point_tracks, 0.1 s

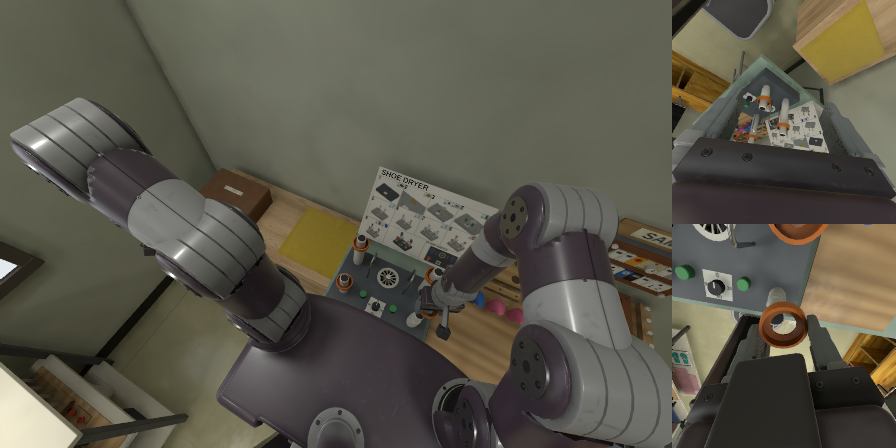R 263 240 753, 0 53 85, 100 8 -5, 55. L -296 70 700, 44 42 79, -14 -84 53, 94. Base. Camera 985, 0 -53 -85
0: (443.1, 295.8, 0.651)
1: (415.1, 307.1, 0.755)
2: (442.1, 309.5, 0.751)
10: (180.6, 231.6, 0.605)
11: (223.4, 231.3, 0.730)
12: (219.9, 270.2, 0.669)
base: (0.000, 0.000, 0.000)

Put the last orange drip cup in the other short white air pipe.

0: (436.8, 301.8, 0.670)
1: (411.9, 312.6, 0.773)
2: (434.5, 313.9, 0.772)
10: (180.7, 231.5, 0.605)
11: (223.6, 231.2, 0.730)
12: (220.0, 270.1, 0.670)
